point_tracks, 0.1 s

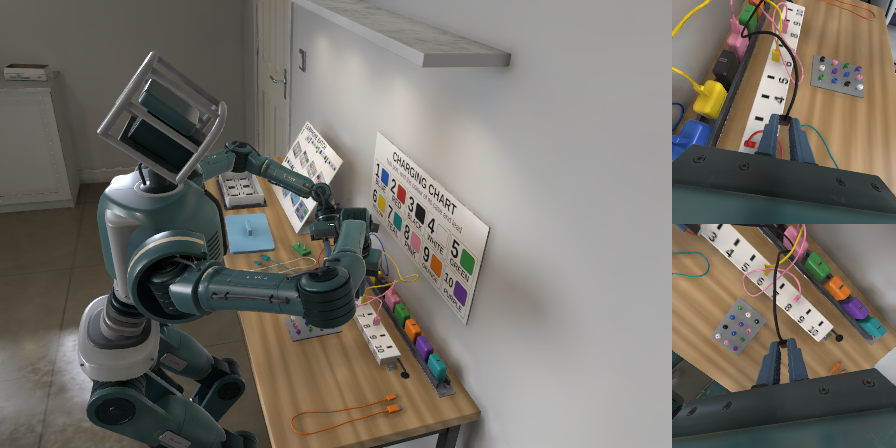R 52 157 1238, 5 78 62, 96 14 -25, 11. L -2 110 1513, 19 96 -20, -94 11 -33, 16. Base. Camera 910, 6 -87 -49
0: (355.2, 251.1, 1.163)
1: (350.1, 287.0, 1.242)
2: (362.7, 289.3, 1.234)
10: (326.9, 221.2, 1.537)
11: (328.7, 261.2, 1.507)
12: (340.1, 259.5, 1.519)
base: (0.000, 0.000, 0.000)

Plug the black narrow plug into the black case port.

0: (355.1, 251.0, 1.163)
1: (352.3, 287.4, 1.240)
2: (360.4, 288.8, 1.235)
10: (328.4, 223.6, 1.542)
11: (332.2, 263.1, 1.514)
12: (338.7, 262.2, 1.520)
